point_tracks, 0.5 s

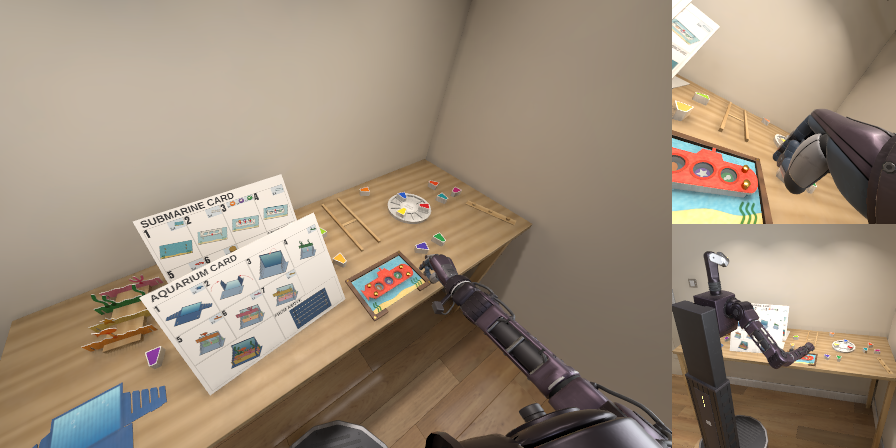R 255 128 728, -26 19 95, -11 -98 16, 0, tips 18 37 67, 15 37 103, 5 37 62, -8 33 56, -19 33 51. Base. Camera 724, 0 -70 -71
0: (449.3, 265.2, 0.614)
1: (421.7, 269.7, 0.726)
2: (420.5, 262.8, 0.730)
3: (0.018, 0.037, 0.067)
4: (0.015, 0.037, 0.103)
5: (0.005, 0.037, 0.062)
6: (-0.008, 0.033, 0.056)
7: (-0.019, 0.033, 0.051)
base: (0.000, 0.000, 0.000)

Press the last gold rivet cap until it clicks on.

0: (453.5, 264.0, 0.600)
1: (424.2, 268.7, 0.711)
2: (423.1, 261.7, 0.715)
4: (0.015, 0.040, 0.104)
